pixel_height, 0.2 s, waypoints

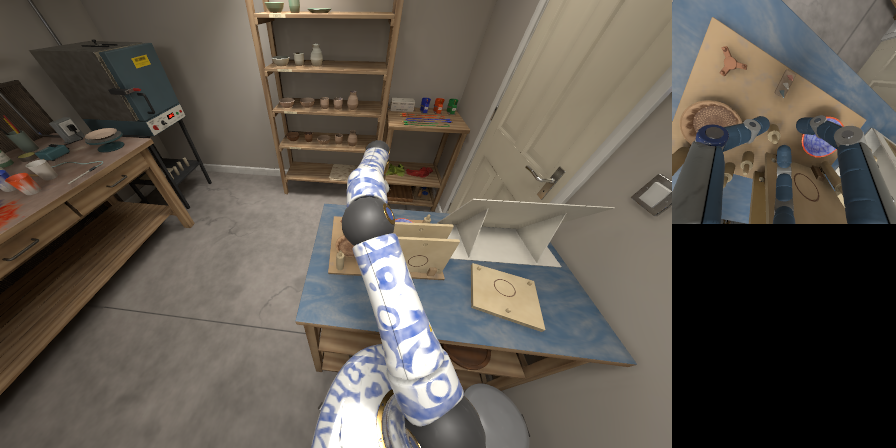R 150 570 650, 11 98 16, 99 -11 -5, 35, tips 0 -27 146, 21 12 146, -21 12 146. Base. Camera 720, 0 71 70, 100 0 0

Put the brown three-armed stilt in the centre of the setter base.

R361210119501486504494t500504499i496498499m504498499 B500500500
